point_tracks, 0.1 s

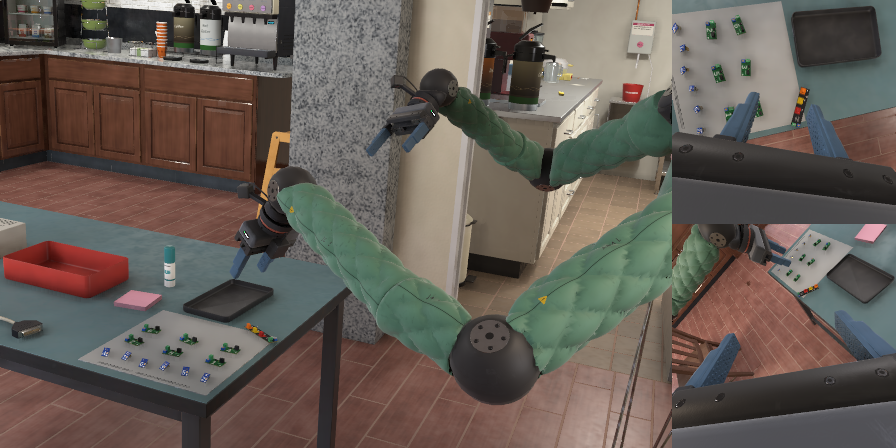R 117 -166 1652, -57 70 -43, -60 0 80, 110. L -166 84 1461, -43 68 59, 71 -14 68, 56. Camera 667, 6 -96 -28
0: (417.7, 111.4, 1.703)
1: (408.9, 144.3, 1.600)
2: (369.7, 149.0, 1.704)
10: (272.5, 224.3, 1.390)
11: (264.0, 263.3, 1.487)
12: (232.8, 270.4, 1.435)

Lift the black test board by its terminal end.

0: (417.7, 111.4, 1.703)
1: (408.9, 144.2, 1.600)
2: (369.7, 149.0, 1.704)
10: (271.5, 241.5, 1.443)
11: (266.5, 279.8, 1.539)
12: (235.4, 287.0, 1.489)
